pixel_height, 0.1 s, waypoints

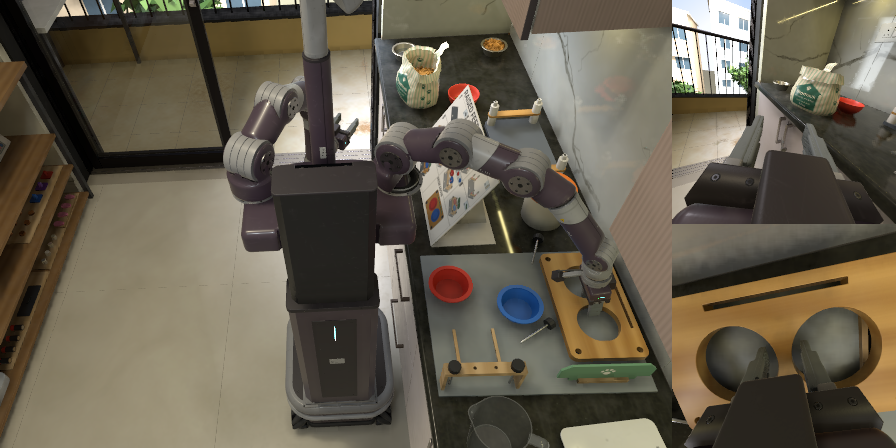R 626 1233 738, 22 98 1, 2 0 -100, 45. L -6 1181 1452, 46 0 89, 89 1 -46, 56. Base. Camera 1260, -3 77 64, 100 4 0

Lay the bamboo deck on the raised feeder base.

R589302026499501500500 L346120078500500501500 B499500500
